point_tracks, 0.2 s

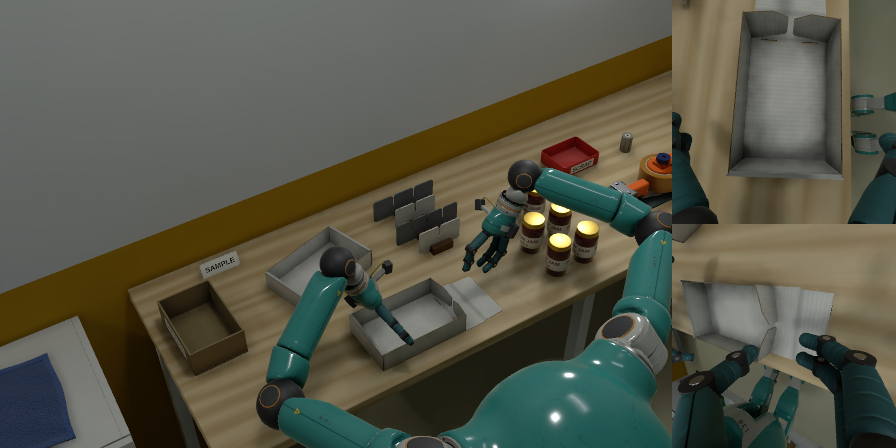R 324 91 1909, -36 83 43, 73 -4 68, 42, tips 0 -37 146, 12 24 147, -12 21 147. L 111 198 1846, 46 50 73, 49 54 -68, 126, tips 0 101 126, 12 -103 128, -12 -100 130. Camera 1444, -6 -75 -65
0: (500.3, 219.2, 1.858)
1: (468.6, 264.0, 1.888)
2: (485.6, 262.1, 1.931)
3: (0.000, -0.037, 0.146)
4: (0.012, 0.024, 0.147)
5: (-0.012, 0.021, 0.147)
10: (361.6, 288.7, 1.759)
11: (403.6, 334.0, 1.796)
12: (368.4, 293.2, 1.896)
13: (0.000, 0.101, 0.126)
14: (0.012, -0.103, 0.128)
15: (-0.012, -0.100, 0.130)

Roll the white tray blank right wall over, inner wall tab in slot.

0: (504.9, 223.8, 1.875)
1: (474.7, 267.2, 1.912)
2: (488.8, 266.9, 1.941)
3: (0.000, -0.025, 0.146)
4: (0.012, 0.019, 0.147)
5: (-0.012, 0.017, 0.147)
10: (363.0, 294.1, 1.770)
11: (404.6, 339.0, 1.808)
12: (370.0, 298.0, 1.908)
13: (0.000, 0.102, 0.126)
14: (0.012, -0.102, 0.128)
15: (-0.012, -0.102, 0.128)
